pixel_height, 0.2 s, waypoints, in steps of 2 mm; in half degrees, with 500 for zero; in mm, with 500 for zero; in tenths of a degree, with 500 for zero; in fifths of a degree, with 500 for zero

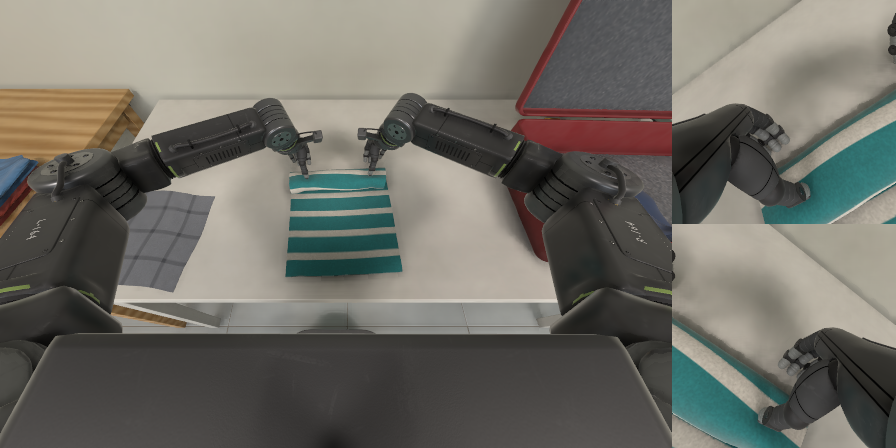R 91 485 466, -16 97 -21, -5 20 98, 46, tips 12 10 105, 18 68 105, 3 69 105, -11 69 102, -23 71 92. L -81 485 454, 18 97 -19, 4 -20 -98, 46, tips 13 -10 105, 18 -69 105, 3 -69 105, -11 -69 102, -23 -71 92. Base. Head 0 60. Camera 1284, 0 87 50, 100 0 0

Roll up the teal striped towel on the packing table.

R368167393500500500501t500500500i500500500m500501499r500500500l500500500 L306170393499500500500t500500500i500499500r500500499l500500501 E500500
